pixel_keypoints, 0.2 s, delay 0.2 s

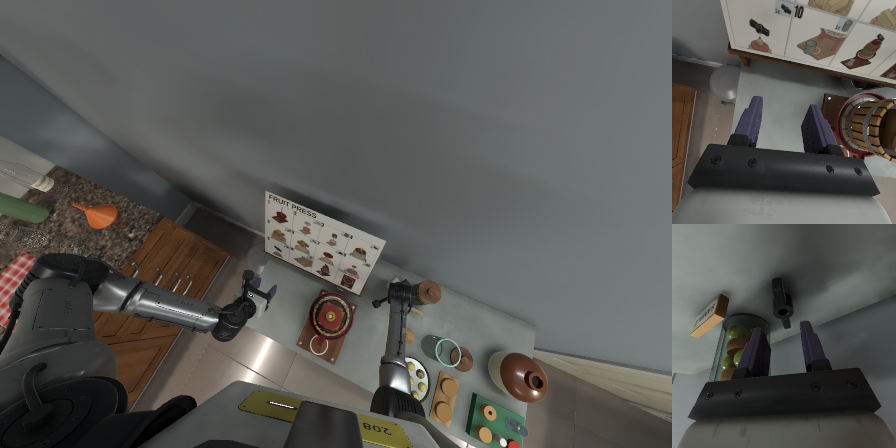R 259 262 919, 26 14 95, -63 -72 28, 39. L -238 214 755, 25 -27 93, 92 37 -14, 50. Base. Head 11 69. Camera 1023, 0 -36 -93

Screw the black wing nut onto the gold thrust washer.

R558600553564602546555586546 L406626500 B500500500
